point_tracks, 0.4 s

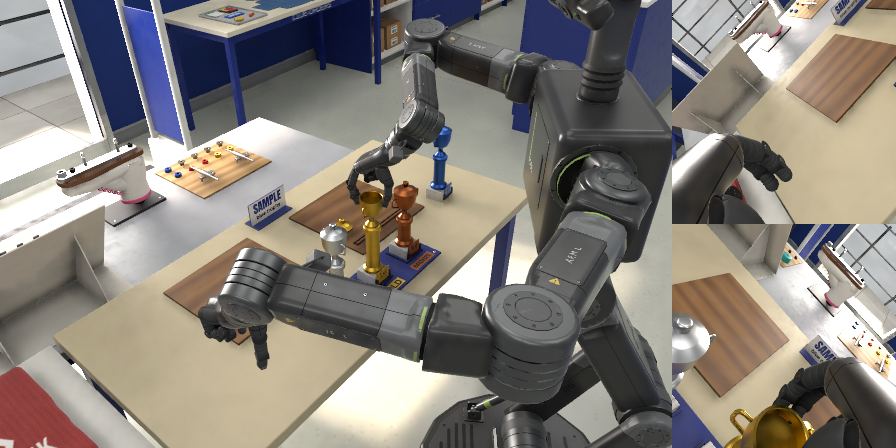R 78 -55 1267, 5 82 57, -91 -19 36, 46, tips 16 15 124, 24 76 125, 6 76 125, -10 43 56, -22 42 51. L -131 181 853, 5 82 57, 58 44 -69, 65, tips 15 -7 124, 24 -87 126, 6 -87 125, -10 -40 66, -21 -39 60. Base. Camera 926, -6 -82 -58
0: (369.2, 149.9, 1.199)
1: (384.3, 200.7, 1.255)
2: (356.3, 195.6, 1.279)
3: (0.016, 0.015, 0.124)
4: (0.024, 0.076, 0.125)
5: (0.006, 0.076, 0.125)
6: (-0.010, 0.043, 0.056)
7: (-0.022, 0.042, 0.051)
10: (234.9, 282.5, 0.785)
11: (261.1, 360.6, 0.824)
12: (234.5, 327.4, 0.882)
13: (0.015, -0.007, 0.124)
14: (0.024, -0.087, 0.126)
15: (0.006, -0.087, 0.125)
16: (-0.010, -0.040, 0.066)
17: (-0.021, -0.039, 0.060)
base: (0.000, 0.000, 0.000)

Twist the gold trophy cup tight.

0: (369.2, 146.8, 1.194)
1: (385.0, 198.2, 1.250)
2: (355.6, 191.8, 1.278)
3: (0.016, 0.012, 0.125)
4: (0.025, 0.079, 0.125)
5: (0.006, 0.079, 0.125)
10: (235.2, 281.9, 0.785)
11: (261.4, 359.9, 0.824)
12: (234.7, 326.8, 0.883)
14: (0.024, -0.087, 0.125)
16: (-0.010, -0.040, 0.065)
17: (-0.021, -0.039, 0.059)
